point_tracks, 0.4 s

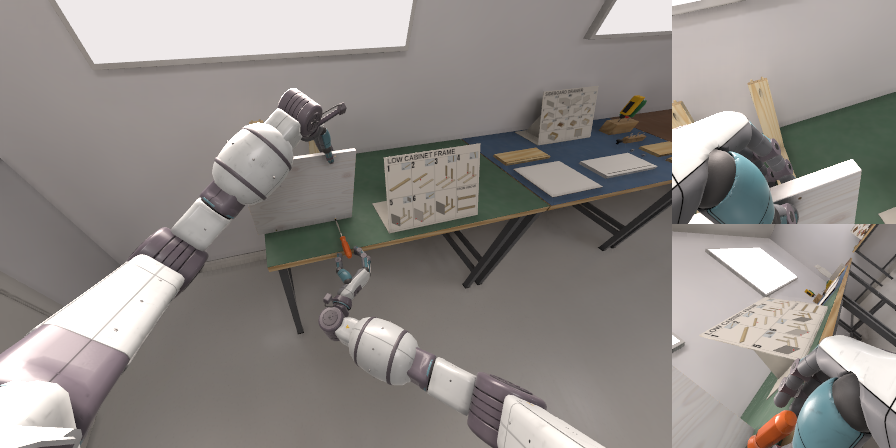R 47 115 898, -25 -69 68, 96 -26 10, 44, tips 21 26 153, 34 90 155, 9 90 154. L -24 -229 819, 34 58 74, 27 70 -67, 12, tips 22 -45 152, 34 -77 154, 9 -77 153. Base. Head 2 46. Camera 1536, 0 -70 -72
0: (357.8, 281.2, 0.817)
1: (339.4, 256.1, 0.895)
2: (355.7, 251.5, 0.901)
3: (0.021, 0.026, 0.153)
4: (0.034, 0.090, 0.155)
5: (0.009, 0.090, 0.154)
10: (314.0, 124.7, 0.730)
11: (329.3, 158.3, 0.808)
12: (326.9, 153.5, 0.830)
13: (0.022, -0.045, 0.152)
14: (0.034, -0.077, 0.154)
15: (0.009, -0.077, 0.153)
base: (0.000, 0.000, 0.000)
head: (0.036, 0.802)

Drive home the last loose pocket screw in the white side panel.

0: (358.2, 281.3, 0.816)
1: (341.0, 255.8, 0.894)
2: (354.7, 251.9, 0.900)
3: (0.021, 0.034, 0.153)
4: (0.033, 0.083, 0.155)
5: (0.009, 0.085, 0.154)
10: (314.9, 126.7, 0.734)
11: (329.5, 159.2, 0.816)
12: (328.1, 156.2, 0.829)
13: (0.024, -0.066, 0.144)
14: (0.032, -0.062, 0.149)
15: (0.008, -0.065, 0.148)
